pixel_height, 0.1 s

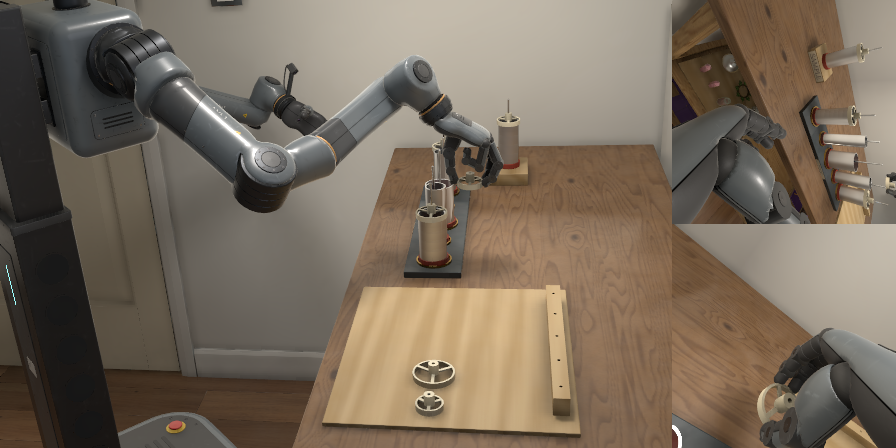R 205 636 1591, 0 100 0, 98 0 -19, 41, tips 17 15 124, 26 72 125, 6 73 125, -14 42 56. L -86 684 2090, 28 -3 -96, -71 -68 -18, 96, tips 17 13 122, 29 -106 123, 6 -107 125, -18 -107 121. Base. Camera 821, -3 41 91, 100 8 0

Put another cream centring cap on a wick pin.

R458160203500500500486t501511499i499493499m500496499r500499501 L321128137 B500500500
